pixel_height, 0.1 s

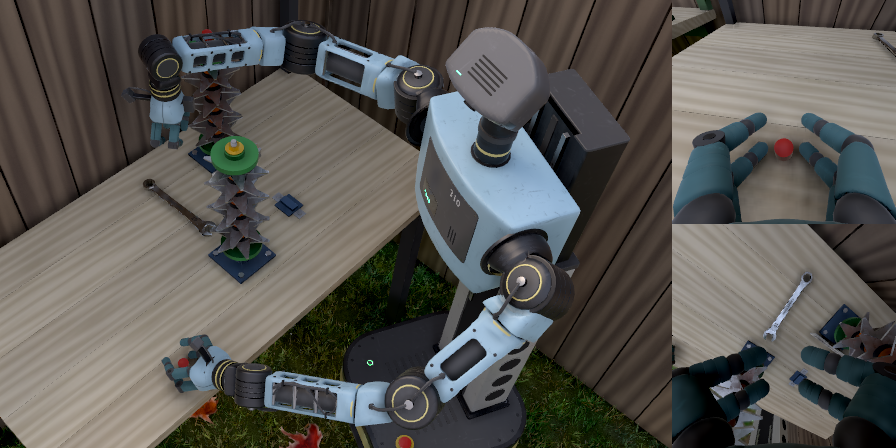R -280 1184 1129, 0 100 0, 11 0 99, 28, tips 19 -22 109, 19 22 109, -19 22 109, -19 -22 109. L -238 1400 726, -71 50 49, 57 0 82, 35, tips 19 26 131, 19 -26 131, -19 -26 131, -19 26 131. Base. Camera 1429, 4 79 61, 100 -5 0

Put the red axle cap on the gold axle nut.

R173138246500500500501t500500500i500501500m500500500r500500500 L180358030500500500490t500495500i500505500m500505500r500495500 B500500500
